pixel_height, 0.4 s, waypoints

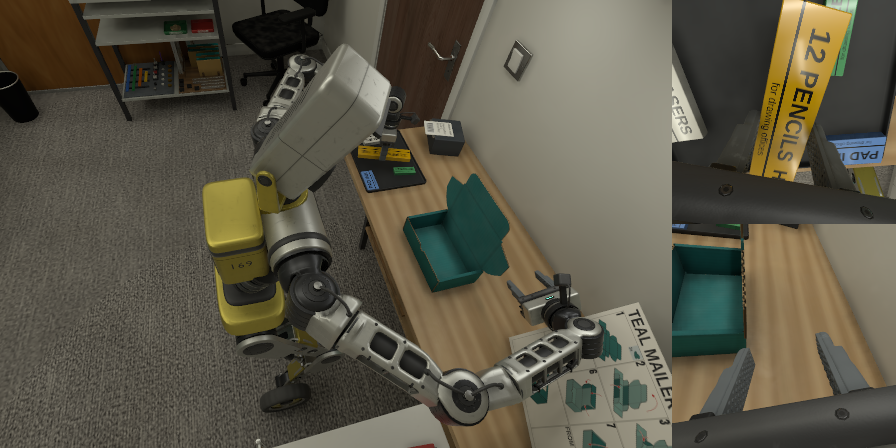R 517 766 407, -1 53 85, 91 -35 23, 60. L 221 857 937, 0 100 -1, -6 -1 -100, 44. Base. Camera 919, 6 81 59, 100 -7 0

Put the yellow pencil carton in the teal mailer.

R524280152 L393165094500552501490 B500500500
